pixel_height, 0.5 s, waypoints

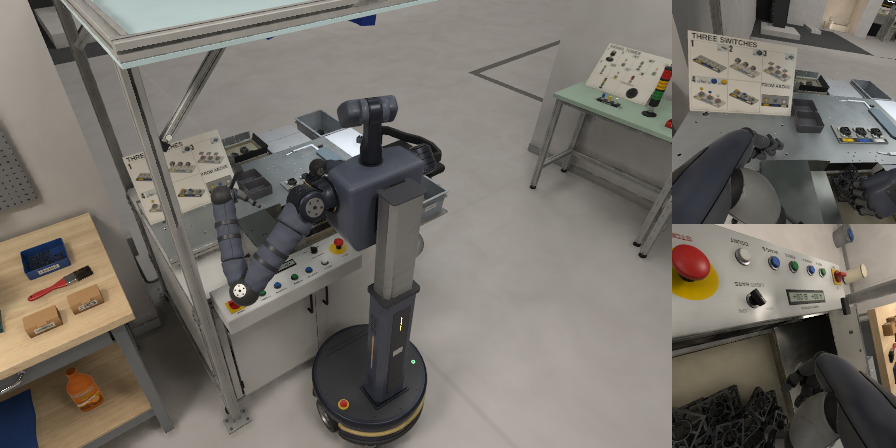R -156 1184 1520, -19 90 40, -44 29 -85, 27, tips 15 18 124, 15 76 126, 7 43 74, -10 40 66, -21 39 60. L -339 989 1347, 54 71 45, 70 -9 -71, 96, tips 15 12 123, 21 -106 124, 4 -106 125, -13 -107 122, -28 -104 102. Base. Camera 1350, -1 64 77, 100 2 0

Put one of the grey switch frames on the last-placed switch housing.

R304218125499500500501t500500500i500500500m500500499r500500500l500500500 L247199361t500500500 B500500500
